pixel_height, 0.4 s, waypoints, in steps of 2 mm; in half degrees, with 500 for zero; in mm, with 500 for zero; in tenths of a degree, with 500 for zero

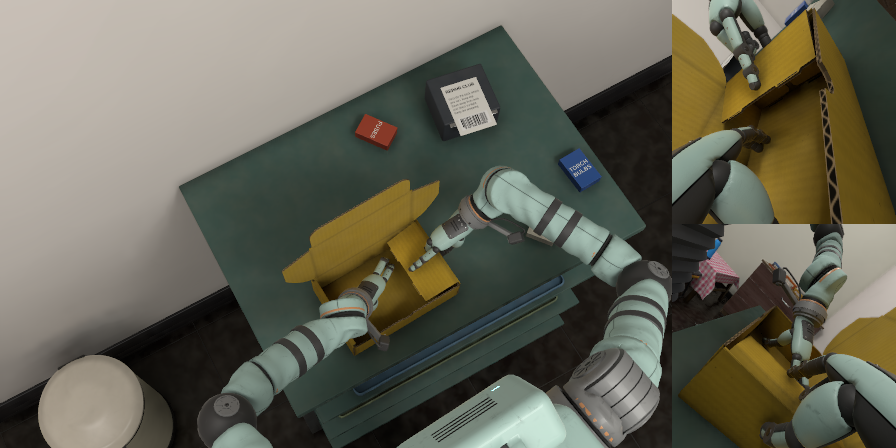R 107 1636 568, -21 97 -10, -88 -24 -42, 25, tips 13 28 105, 19 96 101, 5 34 54. L -12 1691 499, 0 100 2, -42 2 -91, 81, tips 13 31 89, 18 -110 90, 3 -111 90. Base. Camera 2469, -5 93 36, 100 5 0

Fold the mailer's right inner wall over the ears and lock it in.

R435255414506500486499t502501498i501504498m499499499 L373302383497499501500t503493506i500500500m500518509 B500500500
